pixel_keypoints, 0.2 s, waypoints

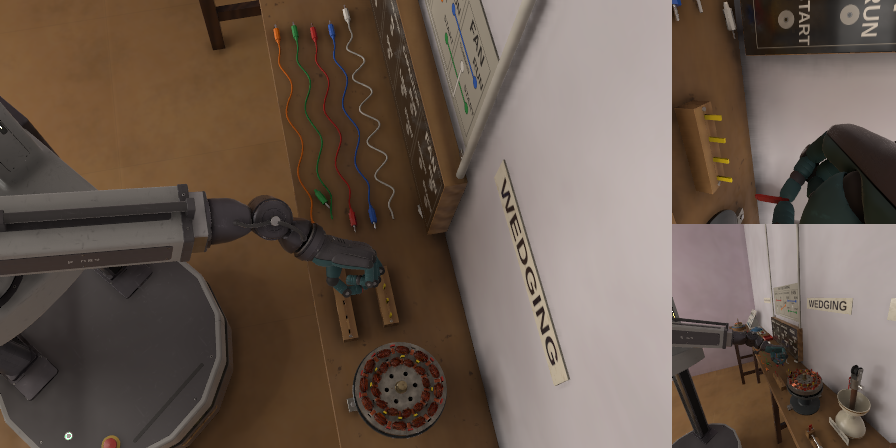R 50 123 1253, 28 88 39, 94 -33 6, 0, tips 17 40 103, 20 53 102, 7 33 76, -8 29 69, -17 31 61. Base. Camera 1342, 0 -35 -94

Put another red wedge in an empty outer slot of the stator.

R516522469538613472551602473t501502499i501498499m500500501r500500499l501500501
